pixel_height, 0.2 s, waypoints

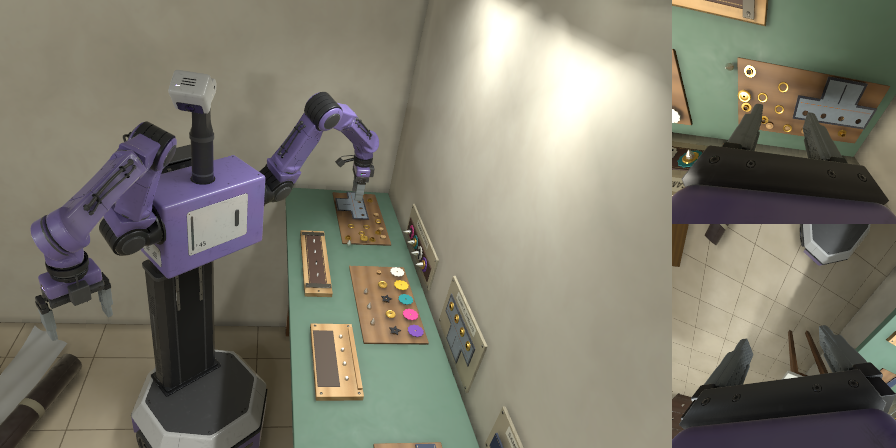R -413 763 720, 0 100 0, 72 0 69, 94. L 198 939 1646, 0 100 0, -10 0 100, 58. Base. Camera 1099, 7 55 83, 99 -12 0

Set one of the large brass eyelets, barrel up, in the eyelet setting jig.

R079319335 L354202131500500500469 B500500500
